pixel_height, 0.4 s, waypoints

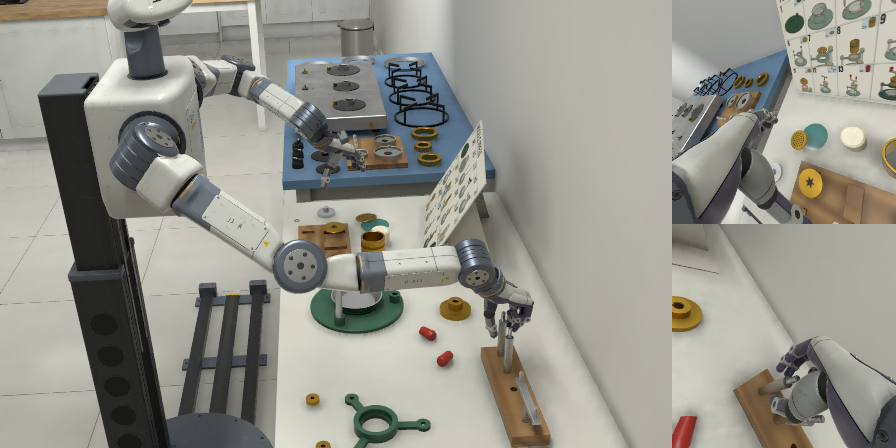R 301 952 1332, 0 100 0, 84 0 54, 32, tips 15 23 124, 24 70 125, 6 70 125, -10 40 66, -21 39 60. L -17 876 1915, 0 100 0, -67 0 -74, 96, tips 15 28 114, 21 -122 114, 4 -123 115, -12 -122 112, -29 -119 91. Base. Camera 1047, -2 47 88, 100 4 0

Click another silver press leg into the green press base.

R502326095500500500491t500504500i500496500m500495500r500500500l500500500 L342179171t500500500i500500500m500500499r500500500l500499499 B500500500
